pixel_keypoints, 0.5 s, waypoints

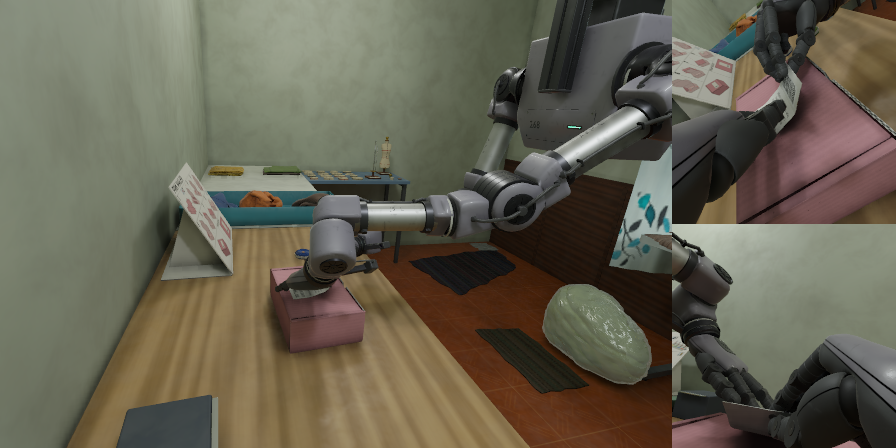R -23 110 851, -35 70 -63, -59 -68 -43, 0, tips 15 40 124, 21 51 125, 5 51 126, -12 43 55, -28 40 51. L -43 192 729, -5 95 31, 39 30 -87, 28, tips 55 -104 75, 30 -140 101, 5 -153 102, -20 -145 98, -44 -123 85. Base. Camera 1256, 6 -95 -31

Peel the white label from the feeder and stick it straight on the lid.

R506513500492570500487563500t502514495i499491496m500494497r500500500l500500500 L480574507481659513476644500i500499497m500501502r500499499l500499499 B500500500
